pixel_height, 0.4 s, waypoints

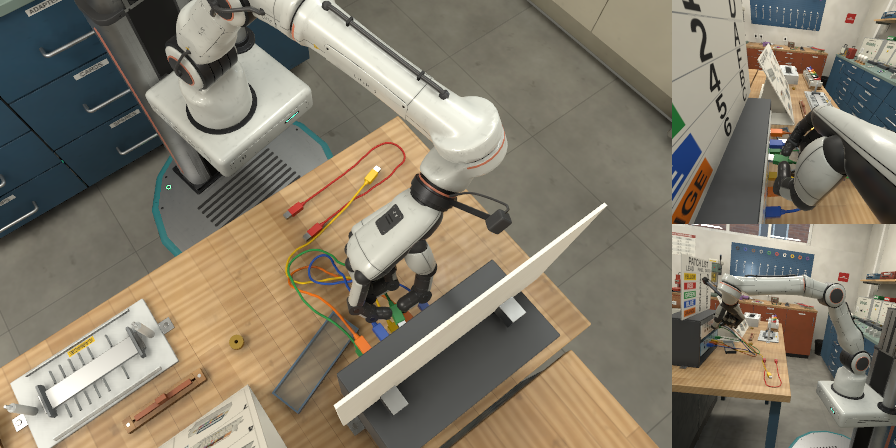R 56 812 209, 12 88 -47, -96 -2 -29, 0, tips 22 51 154, 26 81 157, 9 64 89, -15 62 79, -31 60 72. Base. Camera 955, -4 91 41, 100 4 0

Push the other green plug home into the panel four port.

R395315143500500500499t505520491i504480489m500500500r500501499l501499500 B500500500
